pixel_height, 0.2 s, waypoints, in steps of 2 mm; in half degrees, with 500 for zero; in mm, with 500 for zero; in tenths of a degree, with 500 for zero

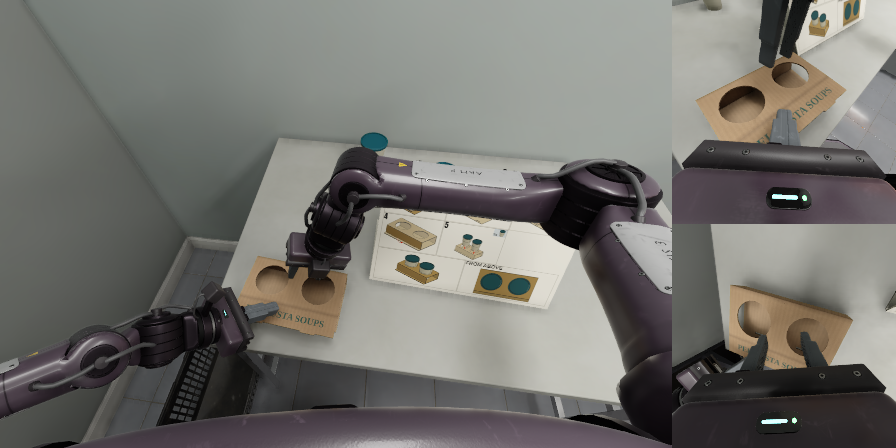R -62 567 293, -31 95 4, 95 31 9, 47. L -131 602 230, 68 58 45, 55 0 -84, 0. Base. Camera 1510, 0 80 59, 100 0 0

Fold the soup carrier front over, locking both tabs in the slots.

R292274464485530484500 L270308454500500500504 B500499500
